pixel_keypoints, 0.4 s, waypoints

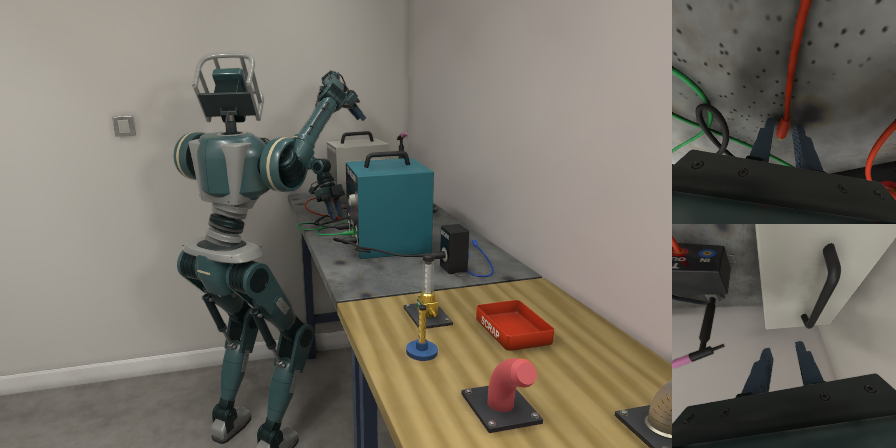R 103 -457 2191, 60 61 52, -48 -26 84, 33. L 3 -31 2036, 29 95 -4, 78 -22 58, 26. Base. Camera 1487, -3 -95 -30

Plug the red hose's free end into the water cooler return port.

R507308500 L491444500501486496498488504 B500500500
